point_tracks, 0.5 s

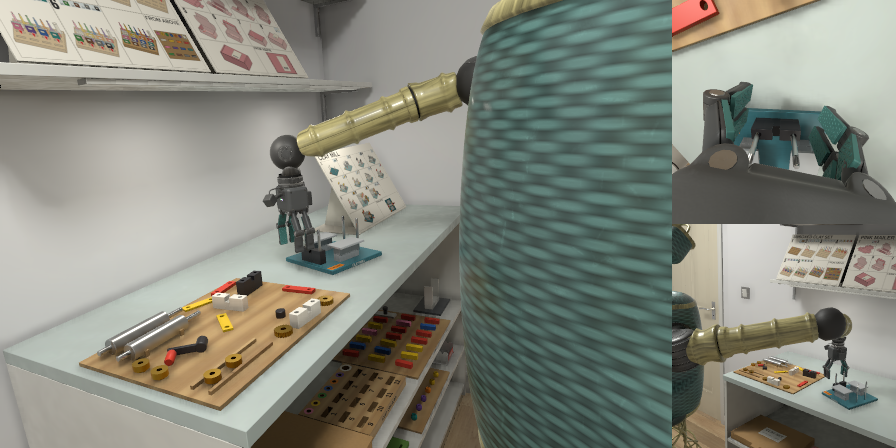R -103 48 1160, 7 97 24, -51 -17 85, 84. Base. Camera 395, -7 -97 -24
0: (290.9, 195.9, 1.131)
1: (304.3, 246.0, 1.116)
2: (286.8, 237.6, 1.204)
base: (0.000, 0.000, 0.000)

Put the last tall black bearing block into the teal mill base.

0: (264.5, 198.6, 1.093)
1: (270.5, 251.8, 1.072)
2: (269.0, 240.3, 1.172)
